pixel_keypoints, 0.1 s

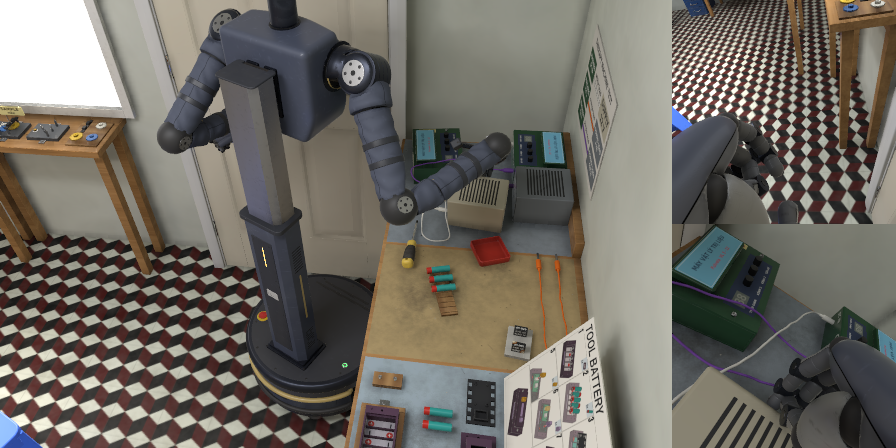R 417 -137 1800, -2 70 71, 22 -69 69, 0, tips 15 59 114, 23 58 124, 4 56 125, -12 65 121, -28 106 101. L -374 -275 2129, -1 38 92, 98 -18 9, 11, tips 17 -28 106, 18 -66 108, 7 -43 74, -10 -40 66, -21 -39 60. Base. Camera 1311, -7 -73 -68

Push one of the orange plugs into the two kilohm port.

R649382501641434500642427500t501495503i499492497m501495498r500498500l500499501 L386352499396378500384380499t500500500i500500500m500500500r500500500l500500500 B500500500
